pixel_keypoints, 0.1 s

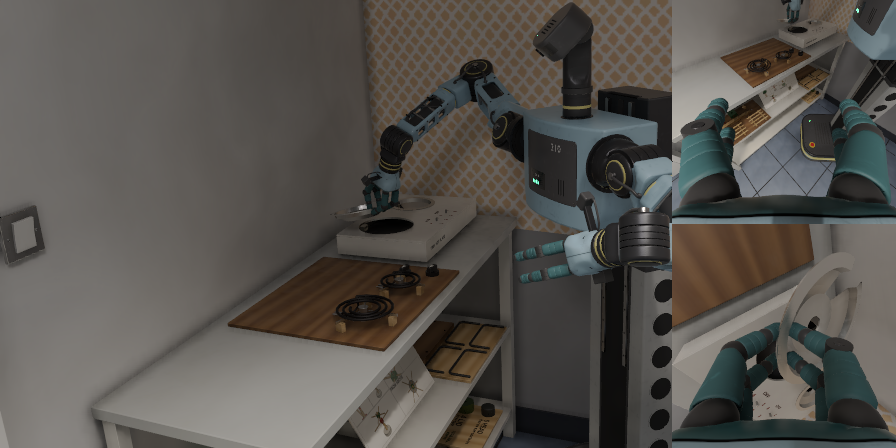R 117 -46 2191, -20 79 58, -63 -55 54, 0, tips 19 -6 131, 19 10 132, -19 8 131, -19 -8 130. L 368 60 1285, -27 18 95, 94 -16 30, 112, tips 19 66 131, 19 -66 131, -19 -66 131, -19 66 131. Base. Camera 775, -9 -95 -30

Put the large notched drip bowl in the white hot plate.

R550423500545475503542472502t500504498i500493496m500494497r500503499 L762537500753543500685563500 B500500500
